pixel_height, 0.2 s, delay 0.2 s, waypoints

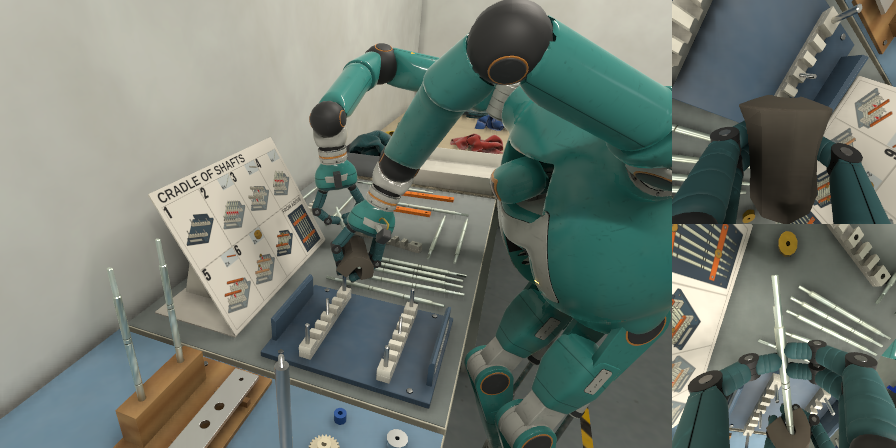R 18 431 893, 14 99 -2, 98 -14 12, 3, tips 0 -11 129, 12 8 130, -12 9 130. L 29 458 743, -37 93 -6, -92 -38 -14, 7, tips 0 13 146, 12 -11 147, -12 -10 147. Base. Camera 554, 0 43 90, 100 -1 0

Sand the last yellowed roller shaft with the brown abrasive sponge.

R342222124501500484497t500516490i500487492m500483486 L340252098497500516493t500496499i500502499m500502500 B500500500
